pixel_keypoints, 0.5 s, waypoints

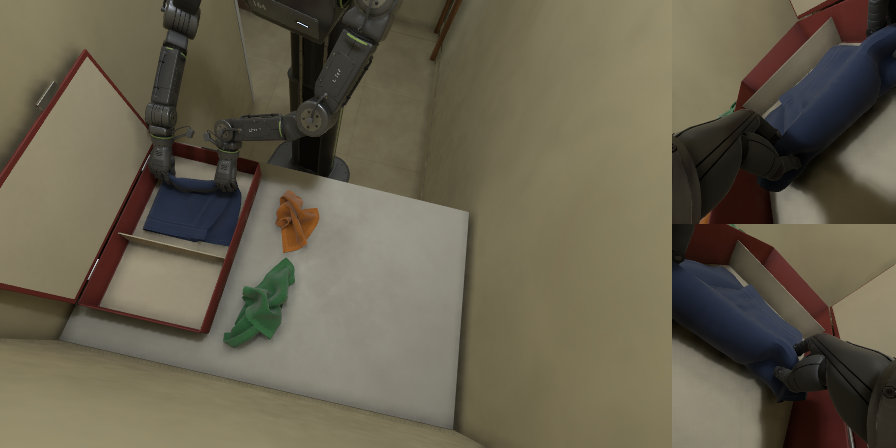R -546 -161 1116, -12 43 90, -17 88 -44, 0, tips 20 48 100, 17 63 105, 0 47 107, -11 48 102, -23 50 92. L -370 -124 1121, -12 43 89, 17 -88 45, 1, tips 17 -29 105, 18 -44 106, 3 -41 107, -11 -39 102, -24 -40 92. Base. Camera 1097, 10 -35 -93

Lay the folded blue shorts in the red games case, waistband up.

R324395502339422504335432500t497521485i500482495m504487492r501501499 L383412501390441499389445503t501464480i497525487m501513492r500500500 B500500500
